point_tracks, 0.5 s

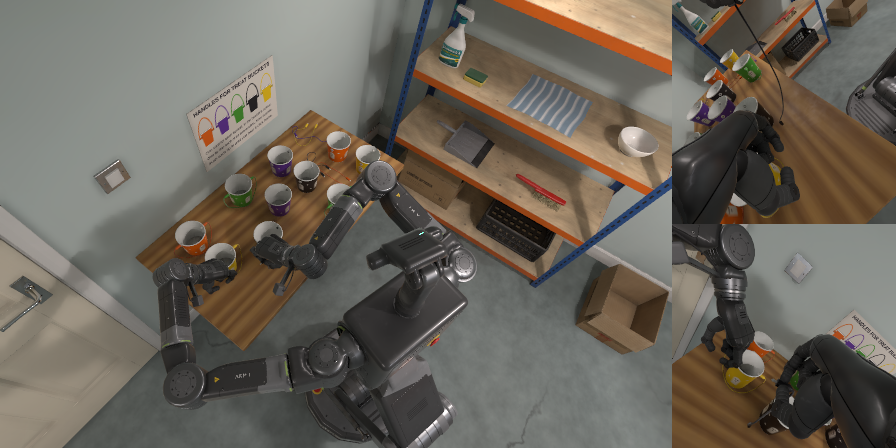R -218 108 1139, -32 34 88, -78 -63 -4, 0, tips 18 36 106, 19 54 108, 6 45 63, -11 43 56, -22 42 51. L -367 200 1234, -3 55 84, -78 51 -37, 11, tips 18 -28 106, 17 -66 108, 6 -44 74, -10 -41 66, -21 -40 59. Base. Camera 2143, 7 -52 -85
0: (268.9, 247.9, 1.033)
1: (264.7, 261.2, 1.139)
2: (259.4, 257.1, 1.139)
3: (0.018, 0.036, 0.106)
4: (0.019, 0.054, 0.108)
5: (0.006, 0.045, 0.063)
6: (-0.011, 0.043, 0.056)
7: (-0.022, 0.042, 0.051)
10: (213.2, 268.2, 1.134)
11: (217.6, 287.5, 1.228)
12: (226.1, 282.0, 1.240)
13: (0.018, -0.028, 0.106)
14: (0.017, -0.066, 0.108)
15: (0.006, -0.044, 0.074)
16: (-0.010, -0.041, 0.066)
17: (-0.021, -0.040, 0.059)
base: (0.000, 0.000, 0.000)

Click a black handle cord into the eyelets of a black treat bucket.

0: (262.8, 240.9, 1.046)
1: (259.2, 254.7, 1.152)
2: (254.0, 250.6, 1.151)
3: (0.018, 0.049, 0.099)
4: (0.022, 0.039, 0.097)
5: (0.006, 0.044, 0.063)
7: (-0.022, 0.042, 0.050)
10: (213.2, 268.2, 1.134)
11: (217.6, 287.5, 1.229)
12: (226.0, 282.1, 1.240)
13: (0.017, -0.029, 0.106)
15: (0.006, -0.043, 0.073)
17: (-0.022, -0.040, 0.058)
